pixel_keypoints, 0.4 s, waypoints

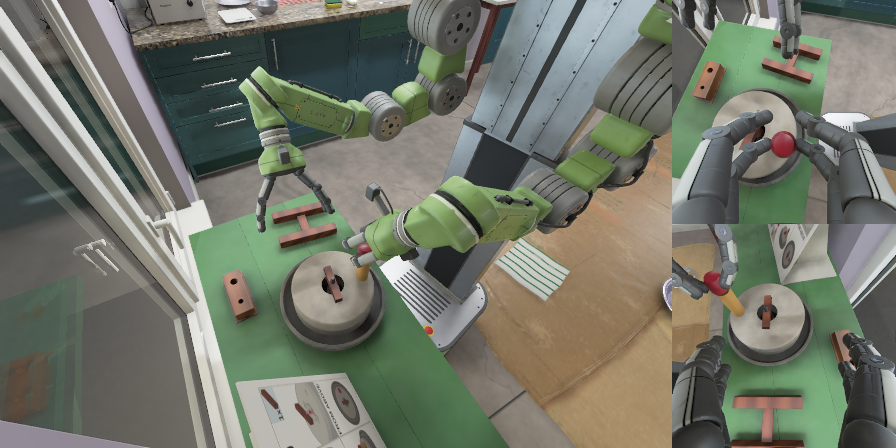R -87 -17 646, 22 96 20, -94 26 -24, 126, tips 19 -74 147, 18 74 146, -18 74 146, -18 -74 146. L 52 38 602, -39 20 90, 77 -46 44, 24, tips 18 20 147, 18 -20 147, -18 -21 146, -18 21 147. Base. Camera 672, 1 -65 -76

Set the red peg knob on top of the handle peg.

R444403500t500500500i500500500m500500500r500500500 L559512500536516505514538494t500509500i500492500m500498499r500502498 B500500500
